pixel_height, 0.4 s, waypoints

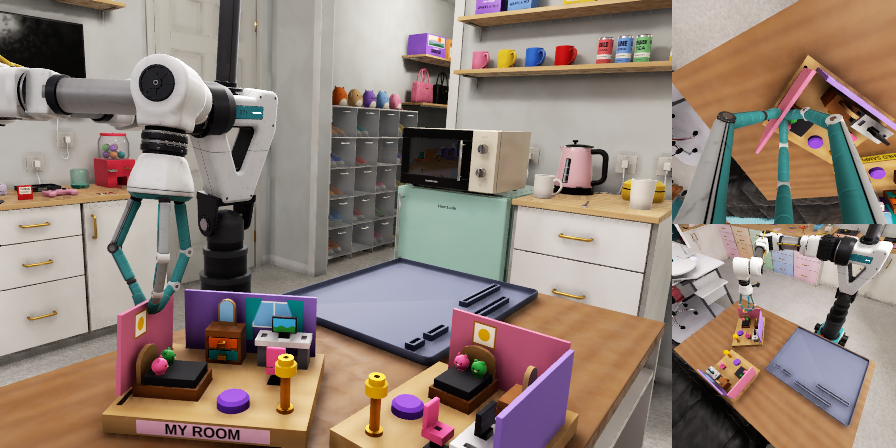R -240 251 656, -6 99 -15, 100 5 -5, 3, tips 0 -11 199, 4 3 199, -7 3 198. Base. Camera 374, 1 20 98, 100 -3 0

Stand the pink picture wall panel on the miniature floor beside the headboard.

R150310115511500499497t500511496i496491497m501495499 B500500500
